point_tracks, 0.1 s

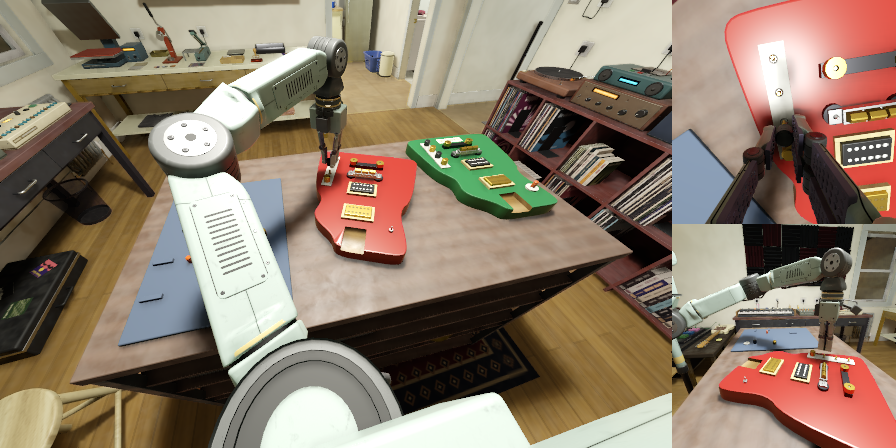R -19 -196 667, 0 67 75, 94 26 -23, 17. Base. Head -14 48. Camera 466, 0 -67 -74
0: (327.6, 115.9, 0.578)
1: (322.7, 155.9, 0.672)
2: (334.4, 158.3, 0.663)
base: (0.000, 0.000, 0.000)
head: (-0.243, 0.838)

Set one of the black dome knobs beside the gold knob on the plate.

0: (327.7, 119.5, 0.584)
1: (325.5, 159.1, 0.676)
2: (331.7, 160.4, 0.672)
head: (-0.242, 0.838)
